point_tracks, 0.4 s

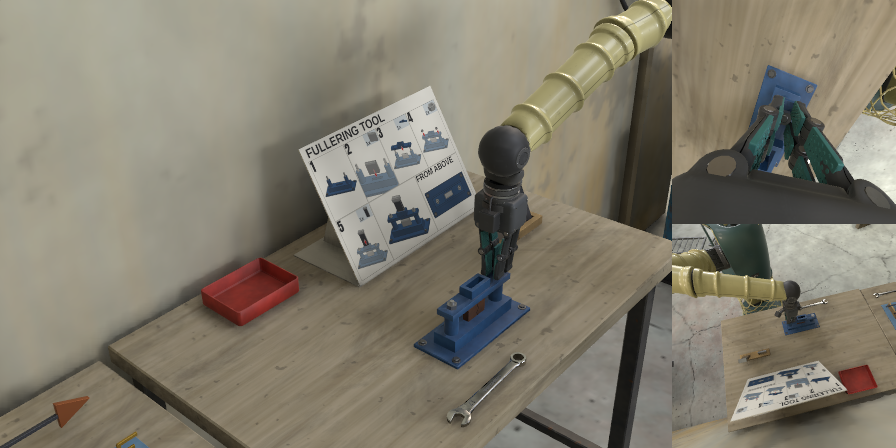R 297 73 1591, 4 86 51, 77 30 -56, 13. Base. Camera 988, -5 -86 -50
0: (499.5, 206.2, 1.530)
1: (488.3, 259.9, 1.601)
2: (503.8, 265.6, 1.582)
base: (0.000, 0.000, 0.000)

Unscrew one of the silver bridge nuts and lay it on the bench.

0: (499.4, 205.7, 1.530)
1: (489.1, 263.6, 1.588)
2: (502.9, 261.5, 1.592)
